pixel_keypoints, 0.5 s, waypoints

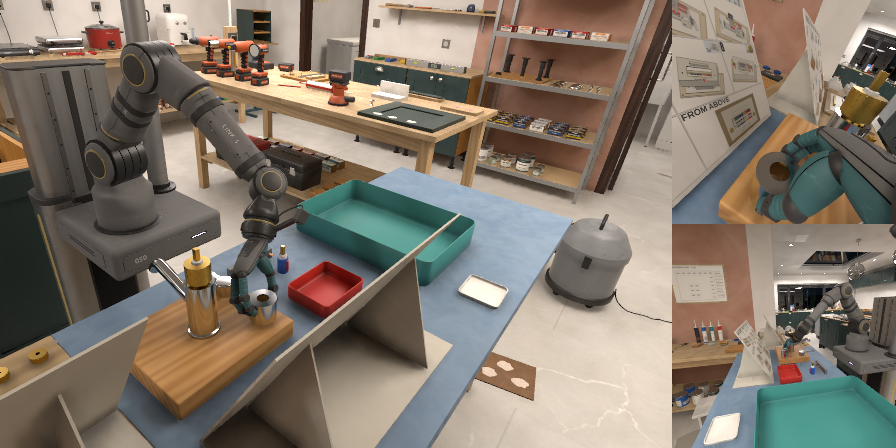R -132 140 750, 28 94 20, -62 34 -71, 41, tips 13 12 105, 20 66 105, 6 66 105. Base. Camera 560, 6 -88 -47

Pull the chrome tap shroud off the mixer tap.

R404530508435613501416632515t503535488i498481496m499480493 B500500500
